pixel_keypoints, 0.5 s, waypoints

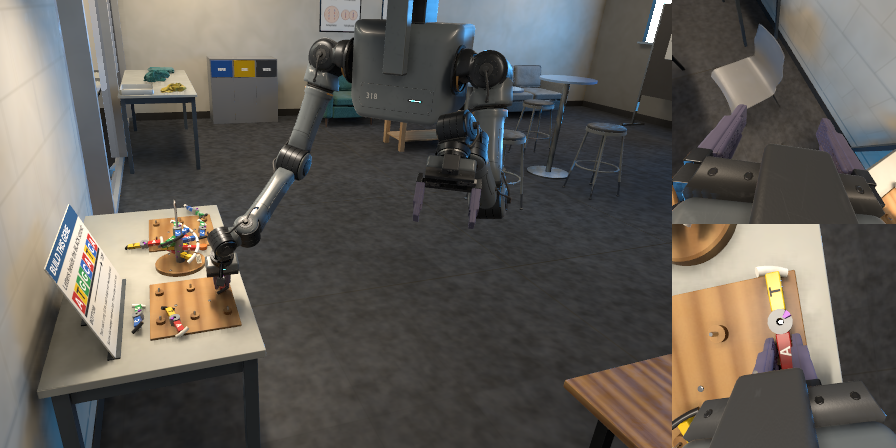R -364 189 1588, -18 66 73, 94 -10 32, 22. L 207 -14 957, -21 89 -41, -97 -13 22, 94. Base. Camera 854, 4 -91 -40

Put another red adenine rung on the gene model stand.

R385543497382578499388577495 L614410500 B500500500
